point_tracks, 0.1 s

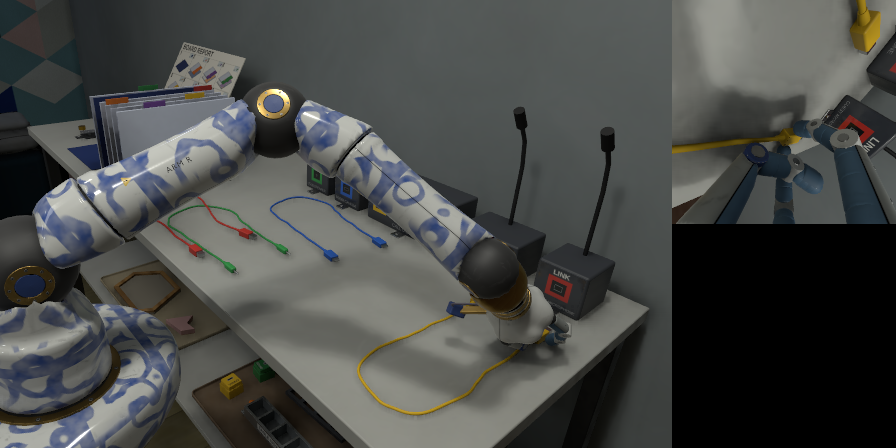R 314 179 814, 51 50 70, 60 -79 12, 30, tips 0 28 102, 18 10 146, -18 10 146. Base. Camera 513, 4 -90 -44
0: (514.5, 308.0, 0.730)
1: (525.9, 350.2, 0.811)
2: (543.7, 324.1, 0.817)
3: (0.000, 0.028, 0.102)
4: (0.018, 0.010, 0.146)
5: (-0.018, 0.010, 0.146)
base: (0.000, 0.000, 0.000)

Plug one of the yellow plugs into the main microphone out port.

0: (514.6, 307.8, 0.730)
1: (528.7, 346.0, 0.812)
2: (541.0, 327.9, 0.816)
4: (0.002, 0.001, 0.141)
5: (-0.002, 0.001, 0.141)
